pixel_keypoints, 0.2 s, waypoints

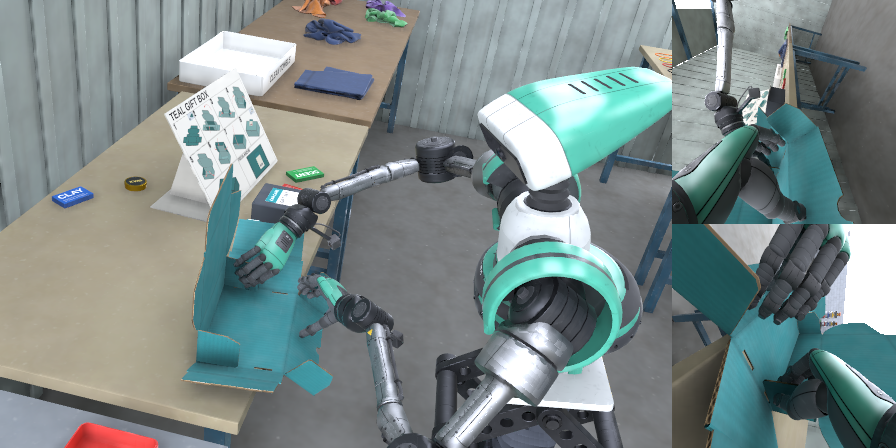R -190 118 1458, -76 55 35, -4 50 -87, 0, tips 16 40 125, 23 53 126, 4 53 124, -12 51 121, -28 49 110. L -59 185 1410, -73 42 54, -7 74 -67, 86, tips 14 4 124, 21 -97 126, 4 -97 126, -12 -97 122, -28 -98 106. Base. Camera 1683, 12 -86 -50

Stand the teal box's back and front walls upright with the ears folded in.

R453540503410576501409584501t501518494i497486494m500498498r500498499l501499499 L513600501468660503473602499t501499500m500500500r500501500l500500500 B500500500
